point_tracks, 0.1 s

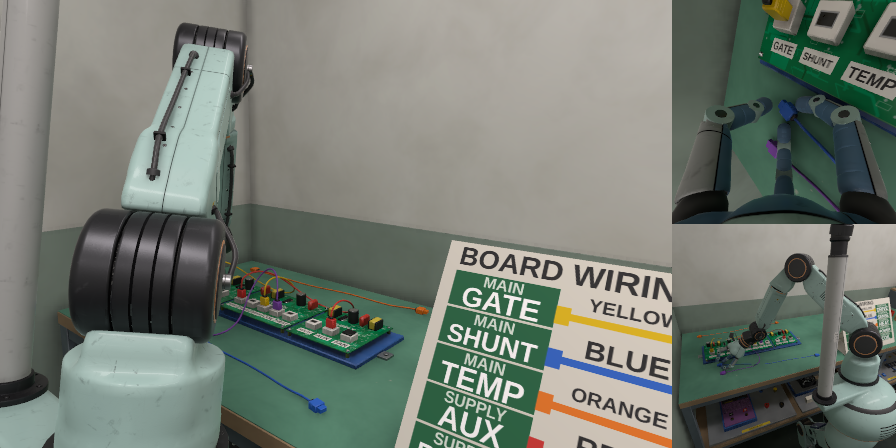R -364 173 1083, -47 56 68, 41 82 -39, 32, tips 0 -24 147, 21 12 147, -21 12 147. Base. Camera 401, 1 -98 -19
0: (188.4, 273.6, 1.001)
1: (171.2, 289.2, 1.093)
2: (177.7, 309.6, 1.073)
3: (0.000, -0.024, 0.147)
4: (0.021, 0.012, 0.147)
5: (-0.021, 0.012, 0.147)
base: (0.000, 0.000, 0.000)

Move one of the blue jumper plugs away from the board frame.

0: (188.1, 275.3, 1.003)
1: (171.0, 290.6, 1.095)
2: (177.5, 311.0, 1.075)
